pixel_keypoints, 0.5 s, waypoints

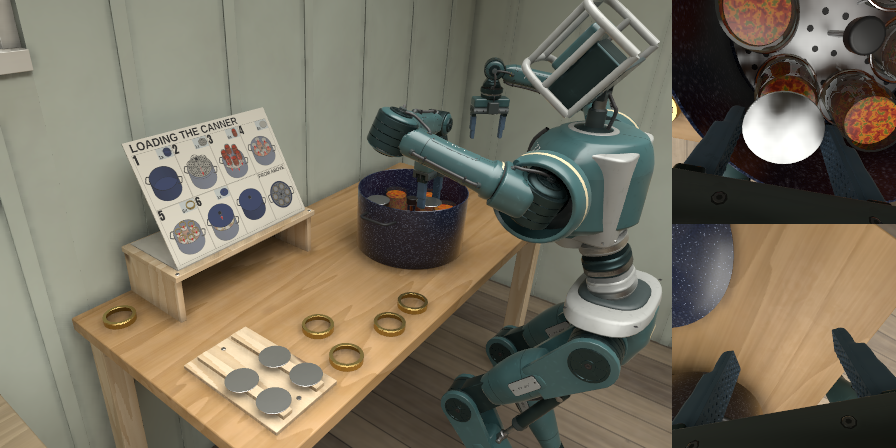R 489 -293 1735, 0 89 45, 100 -1 3, 80. L 248 -66 1420, -2 89 45, 64 -33 69, 65. Base. Camera 765, 1 -89 -45

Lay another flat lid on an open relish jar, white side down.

R653310500 L595414512597470509583483515 B500500500
